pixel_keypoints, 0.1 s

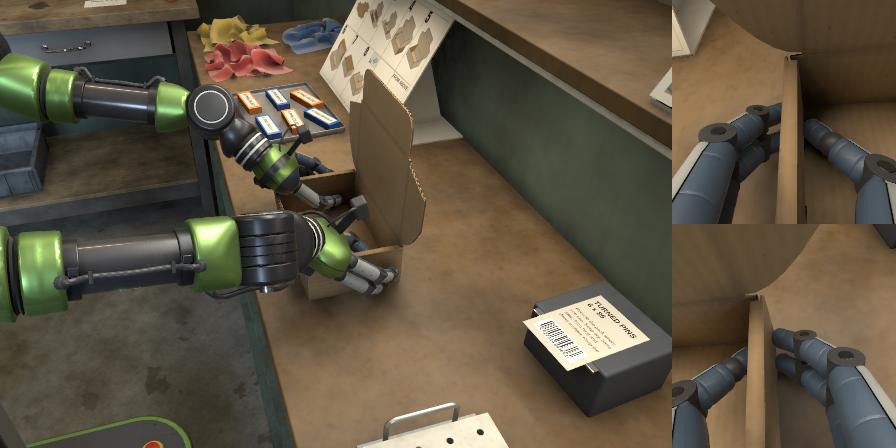R 67 72 783, 74 39 55, 27 57 -77, 7, tips 0 -25 143, 12 -1 146, -12 -2 146. L -8 -59 960, 73 26 63, 26 75 -61, 8, tips 0 23 144, 12 -4 148, -12 0 145. Base. Camera 554, 0 -80 -60

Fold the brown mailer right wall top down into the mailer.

R482529501543566504551588498t500497500i500503500m500503500 L438414500497457498492437502t500503500i500497500m500497500 B500500500
